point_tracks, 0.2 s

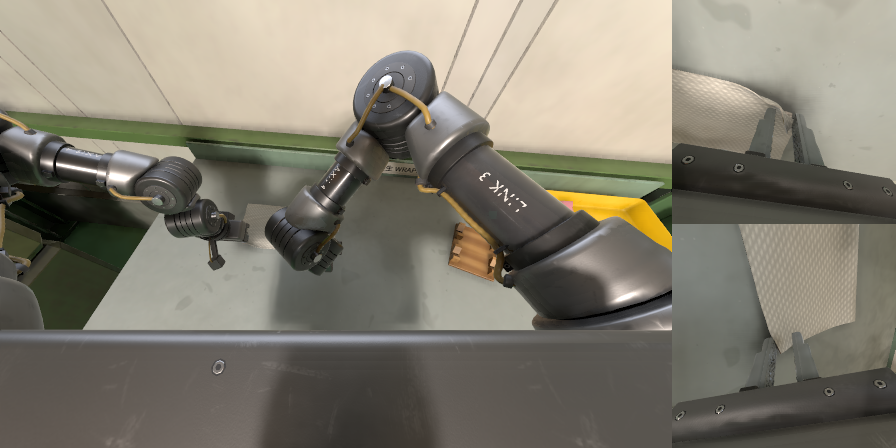R -28 63 633, 3 6 100, 2 -100 6, 21. L -279 39 649, 2 24 97, -100 -5 3, 22. Base. Head 0 58. Camera 602, 0 -53 -85
0: (321.4, 247.0, 0.513)
1: (325.0, 252.5, 0.631)
2: (325.3, 237.9, 0.634)
10: (216.8, 227.2, 0.532)
11: (231.8, 236.0, 0.650)
12: (245.9, 236.7, 0.648)
base: (0.000, 0.000, 0.000)
head: (0.001, 1.012)

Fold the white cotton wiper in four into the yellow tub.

0: (319.9, 243.9, 0.490)
1: (324.2, 251.9, 0.607)
2: (325.1, 235.1, 0.611)
10: (211.3, 225.8, 0.514)
11: (226.9, 235.2, 0.631)
12: (242.6, 236.1, 0.630)
